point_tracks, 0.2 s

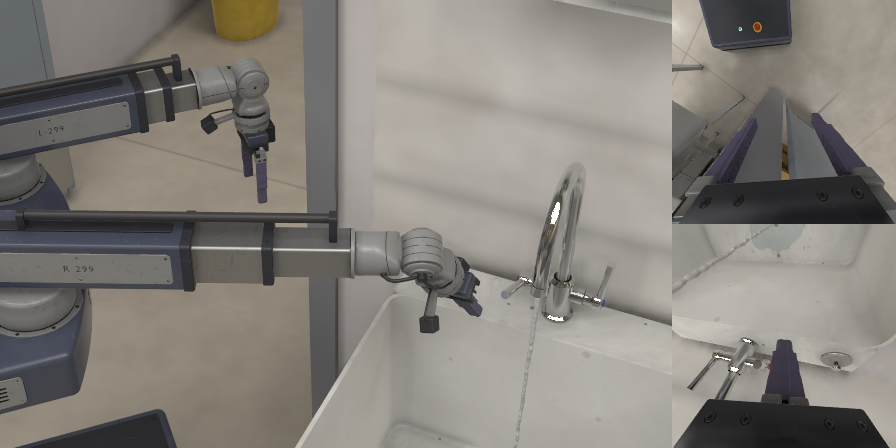R 226 139 1838, 42 40 81, -84 -17 52, 0. L -157 -79 2177, 0 78 63, -35 -59 73, 80. Camera 1631, 0 -78 -63
0: (448.0, 281.7, 1.741)
1: (478.3, 309.3, 1.833)
2: (467.3, 306.7, 1.843)
10: (251.2, 131.3, 2.102)
11: (246.6, 168.4, 2.214)
12: (262.0, 197.2, 2.141)

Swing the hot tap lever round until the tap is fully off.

0: (448.1, 281.5, 1.741)
1: (478.3, 309.1, 1.833)
2: (467.4, 306.6, 1.843)
10: (251.3, 131.3, 2.102)
11: (246.6, 168.4, 2.214)
12: (262.1, 197.2, 2.141)
